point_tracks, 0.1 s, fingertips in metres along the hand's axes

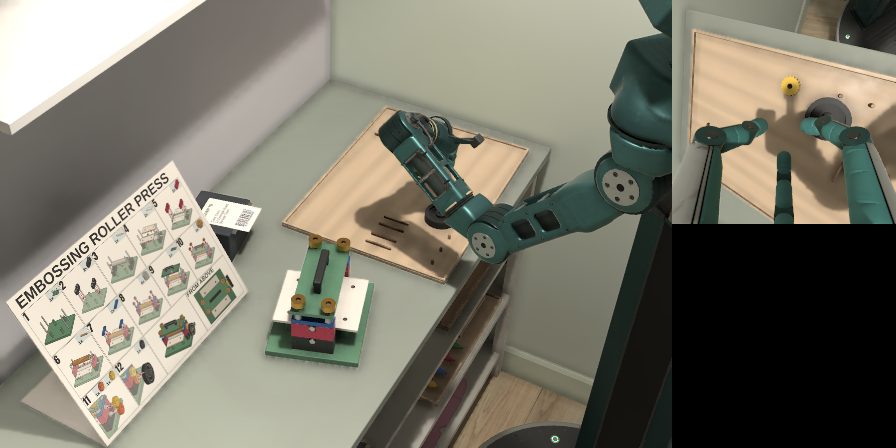R 220 -105 1995, 23 51 83, -63 73 -27, 46, tips 0 -31 152, 27 16 152, -27 16 153. Base. Camera 1303, 1 -76 -65
0: (430.9, 139.5, 1.896)
1: (448.9, 161.9, 2.004)
2: (430.1, 184.2, 1.986)
3 thumb: (0.000, -0.031, 0.152)
4 index: (0.027, 0.016, 0.152)
5 middle: (-0.027, 0.016, 0.153)
base: (0.000, 0.000, 0.000)

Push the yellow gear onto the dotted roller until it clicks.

0: (440.5, 143.1, 1.895)
1: (470.2, 155.6, 1.994)
2: (451.0, 180.6, 1.992)
3 thumb: (0.000, -0.031, 0.153)
4 index: (0.028, 0.016, 0.152)
